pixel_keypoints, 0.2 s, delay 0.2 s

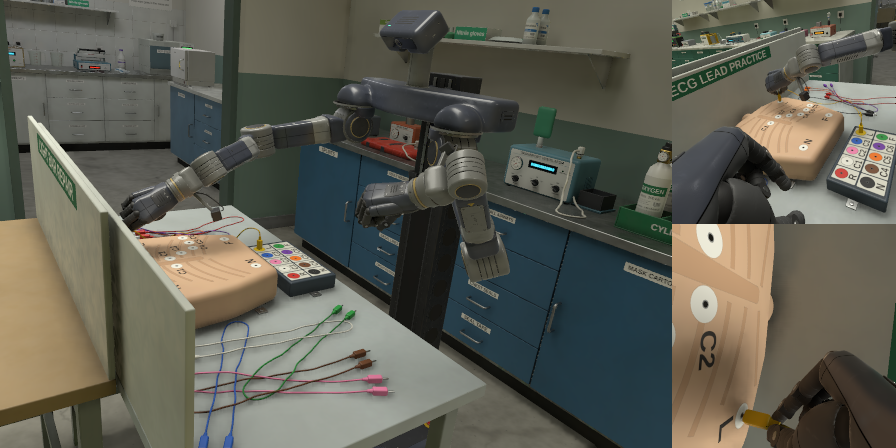R -490 14 1228, -77 49 41, -30 28 -91, 0, tips 15 38 124, 16 53 126, 6 44 70, -10 40 61, -21 40 56. L 73 -3 1053, -22 61 76, 95 31 2, 11, tips 15 -28 124, 15 -65 125, 6 -44 74, -10 -40 66, -21 -39 60. Base. Camera 590, 10 -94 -33

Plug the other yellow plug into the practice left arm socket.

R328472507297509504292512503t504531486i507468483m500500496r500501496l500500497 L552437500543501500527491500t500500500i499500500m500500499r500500499l500500500 B500500500
